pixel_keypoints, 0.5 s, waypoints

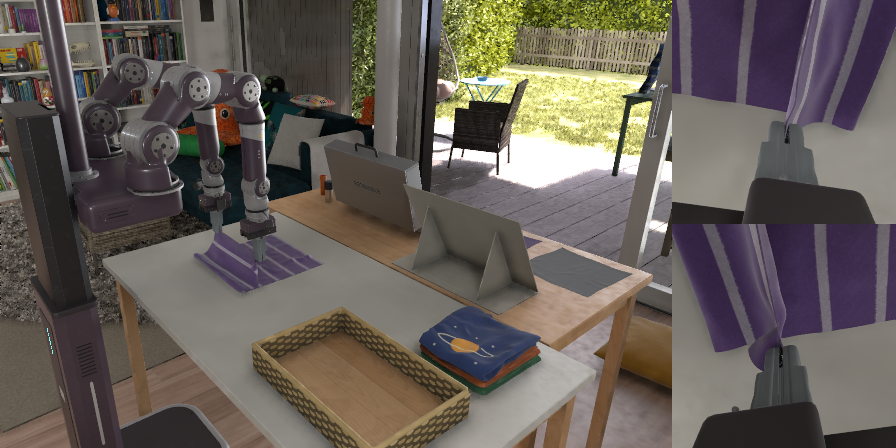R -227 96 1640, 0 92 38, 78 -24 58, 1. L -399 14 1844, 0 93 37, -78 23 -59, 2. Base. Camera 1602, 0 -93 -38

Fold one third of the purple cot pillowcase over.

R420491498419549497427544500 L378454498378505500382504497 B505500501
